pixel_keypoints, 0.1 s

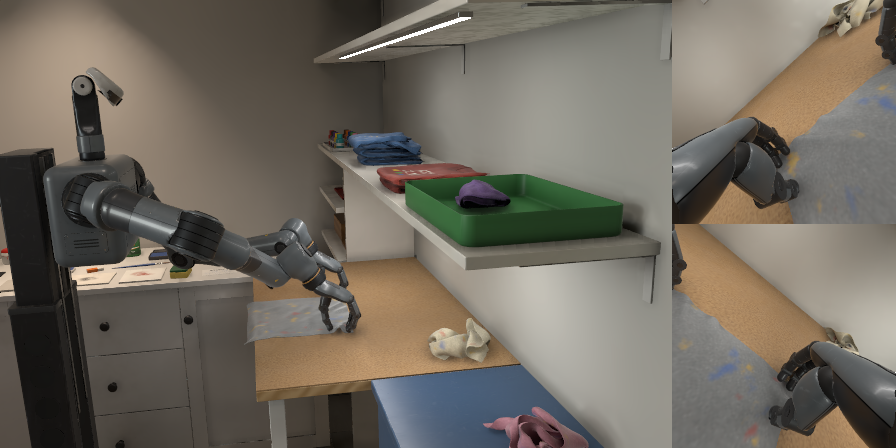R 9 266 1624, 4 97 22, 99 -7 10, 33, tips 16 22 123, 26 74 125, 6 70 124, -14 68 121. L -16 212 1866, 4 97 23, -100 5 -3, 32, tips 17 -25 124, 26 -78 125, 6 -68 125, -14 -68 121. Base. Camera 1463, -4 -97 -22

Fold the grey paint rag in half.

R499587500492651500509650500t501503500i499494500m500495500r500495500 L491549501485605501499605501t500496500i500501500m500505500r500505500 B500500500
